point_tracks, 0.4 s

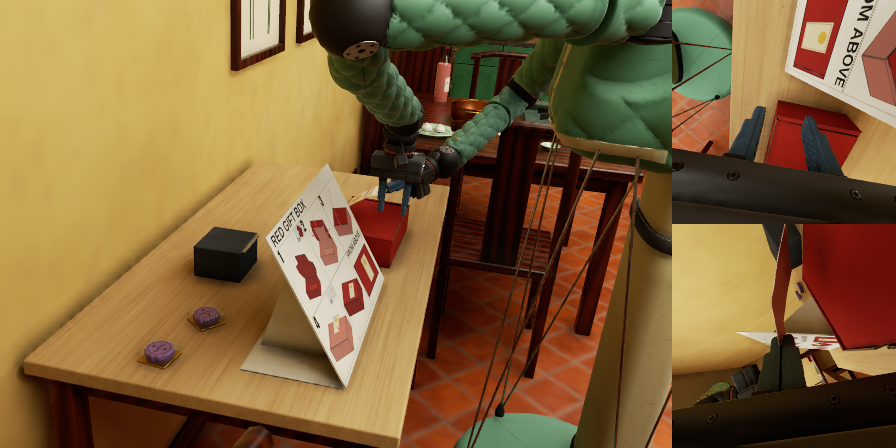R 133 -90 1604, -74 36 -56, 20 92 33, 0. L 126 -37 1433, -8 92 39, -96 -17 21, 40. Base. Camera 696, 6 -92 -39
0: (420.5, 171.6, 1.671)
1: (387.7, 182.9, 1.600)
2: (389.1, 190.6, 1.607)
10: (397.6, 154.9, 1.386)
11: (378.4, 204.3, 1.440)
12: (404.7, 208.7, 1.427)
base: (0.000, 0.000, 0.000)

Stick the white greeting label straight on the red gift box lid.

0: (422.4, 172.5, 1.677)
1: (389.7, 183.4, 1.605)
2: (391.1, 191.3, 1.612)
10: (397.0, 155.2, 1.386)
11: (377.8, 204.5, 1.440)
12: (404.2, 209.0, 1.427)
